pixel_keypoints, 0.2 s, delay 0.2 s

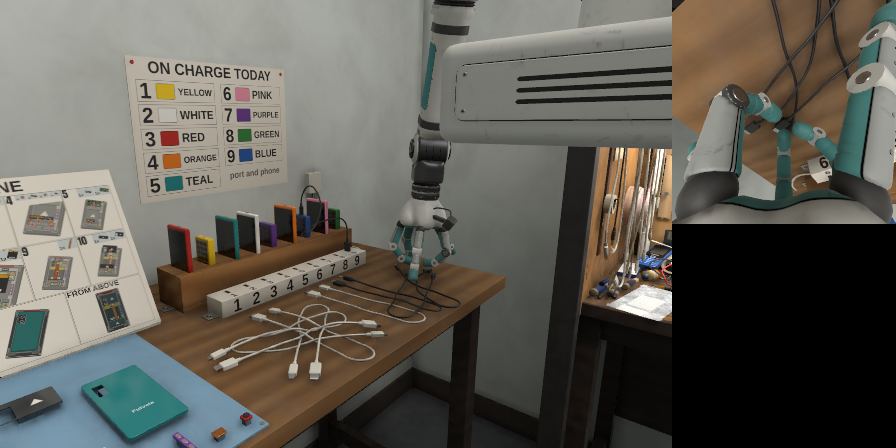R 181 90 988, -5 97 23, -83 -17 52, 21, tips 0 -18 132, 110 -35 132, 11 15 132, -11 15 132, -113 -37 129. Base. Camera 354, -1 -97 -23

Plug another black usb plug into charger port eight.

R587454490588537492574532489t500500500i503499497m500500500r500500500l500500500 B500500500
